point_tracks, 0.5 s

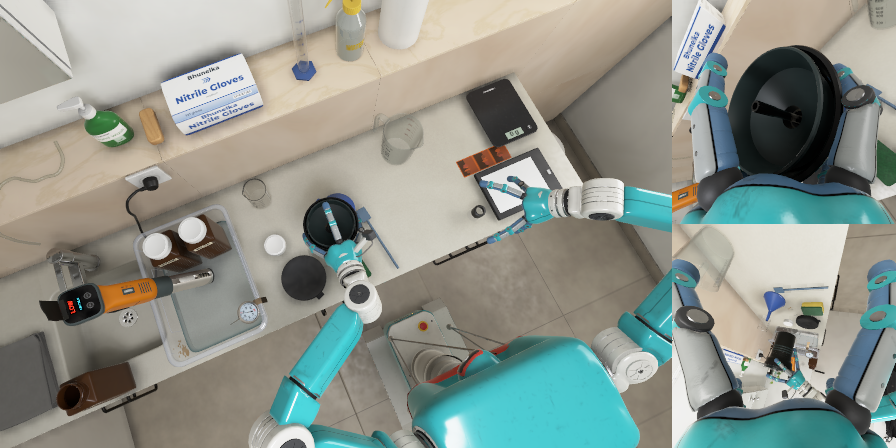R 388 -37 886, -62 5 78, -43 81 -40, 126, tips 0 -92 110, 92 0 111, 0 92 111, -92 0 111. L -9 10 879, -30 -69 66, 94 -34 7, 115, tips 0 64 124, 76 0 122, 0 -65 124, -87 0 116. Camera 1150, 0 -23 -97
0: (549.6, 203.1, 0.792)
1: (503.6, 184.5, 0.915)
2: (487.8, 232.5, 0.857)
3: (0.000, -0.092, 0.110)
4: (0.092, 0.000, 0.111)
5: (0.000, 0.092, 0.111)
6: (-0.092, 0.000, 0.111)
10: (347.3, 265.4, 0.800)
11: (357.6, 217.5, 0.884)
12: (304.5, 236.6, 0.874)
13: (0.000, 0.064, 0.124)
14: (0.076, 0.000, 0.122)
15: (0.000, -0.065, 0.124)
16: (-0.087, 0.000, 0.116)

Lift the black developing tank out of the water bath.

0: (558.5, 197.8, 0.853)
1: (507.5, 174.6, 0.954)
2: (499.7, 225.6, 0.907)
4: (0.092, 0.000, 0.110)
5: (0.000, 0.092, 0.110)
6: (-0.092, 0.000, 0.110)
10: (387.1, 248.1, 0.809)
11: (402.9, 206.8, 0.890)
12: (353.3, 211.7, 0.888)
13: (0.000, 0.026, 0.122)
14: (0.076, 0.000, 0.121)
15: (0.000, -0.007, 0.116)
16: (-0.082, 0.000, 0.119)
